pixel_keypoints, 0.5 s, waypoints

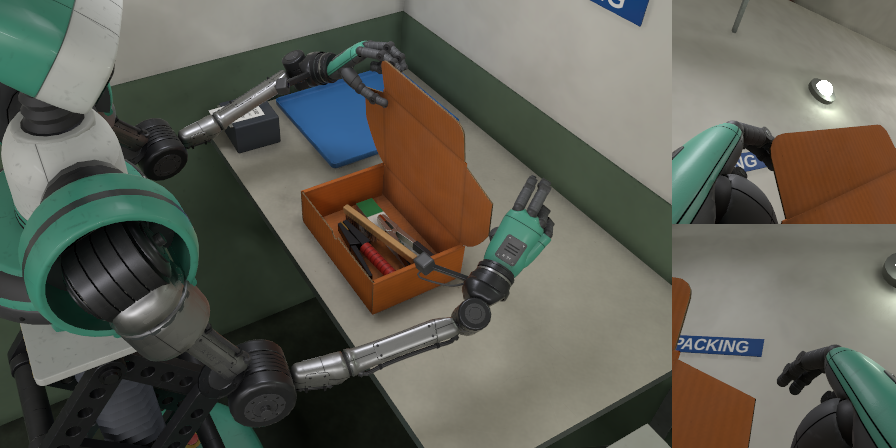R 305 -35 1097, 39 -49 78, 37 -69 -62, 66, tips 15 6 124, 24 87 126, 6 88 125, -10 40 66, -22 39 60. L 102 -263 1258, 79 59 -19, -32 65 69, 66, tips 17 -6 124, 23 -87 125, 6 -87 125, -10 -40 66, -21 -39 60. Base. Camera 957, -1 -73 -68

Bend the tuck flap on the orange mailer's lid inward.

R670522500669495501700437498t500500500i500500500m500500500r500500501l500500499 L493263502546322504550279495t495500500i500501500m500500500r500500500l500500500 B500500500
